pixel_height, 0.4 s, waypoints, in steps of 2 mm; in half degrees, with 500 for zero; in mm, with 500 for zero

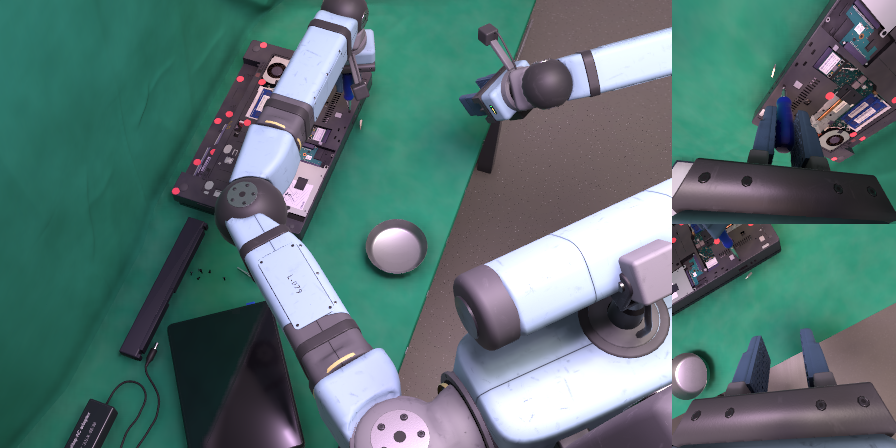R 182 1317 972, -51 74 44, 65 0 76, 36. L -40 1358 1047, 0 100 0, -100 0 -4, 19. Camera 2236, -4 87 49, 100 4 0

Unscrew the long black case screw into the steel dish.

R478095460 L347081436500500500482
